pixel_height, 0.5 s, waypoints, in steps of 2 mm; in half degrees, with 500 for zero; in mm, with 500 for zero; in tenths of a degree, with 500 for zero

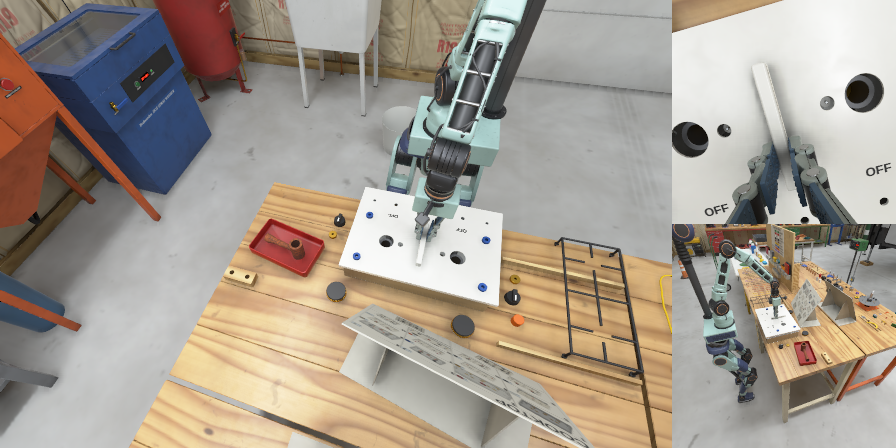R 190 749 470, -1 100 1, -95 -1 30, 13. Base. Camera 1717, -5 82 56, 100 6 0

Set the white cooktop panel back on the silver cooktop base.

R423234479500500500487 B500500500
